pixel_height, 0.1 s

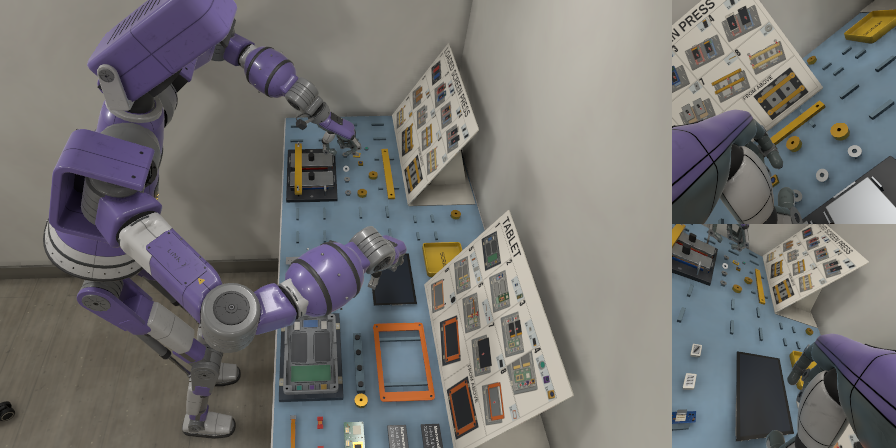R 104 989 764, 0 100 0, 49 0 87, 36, tips 15 11 112, 15 82 114, 6 43 74, -10 40 66. L 17 1039 1227, 1 100 0, -100 1 4, 13, tips 17 -27 107, 17 -67 108, 6 -44 74, -10 -40 66. Base. Camera 1112, 0 74 68, 100 0 0

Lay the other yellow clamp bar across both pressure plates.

R381271123500500500500t500500500i499500499m500500500r500500499 L363154072501503498501t500500499i500500500m500500500r500500500 B500500500
